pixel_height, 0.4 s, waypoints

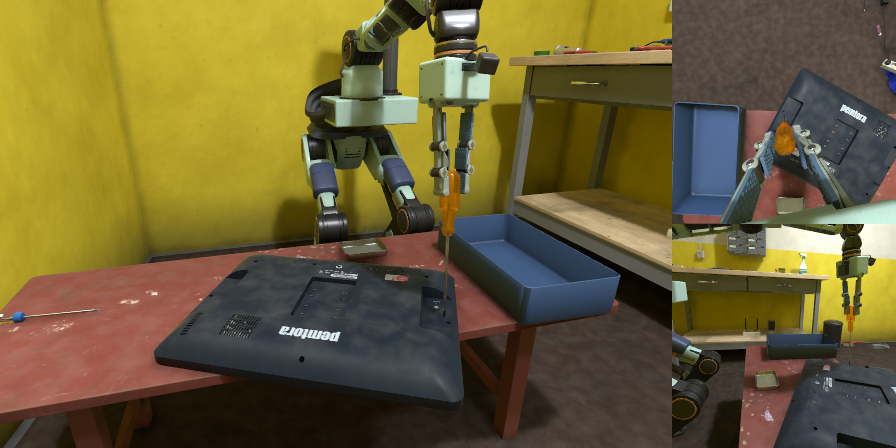R 184 173 642, 2 99 -15, -86 -6 -51, 32. Camera 443, 0 36 93, 100 1 0

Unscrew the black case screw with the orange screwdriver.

R456183268500497500468
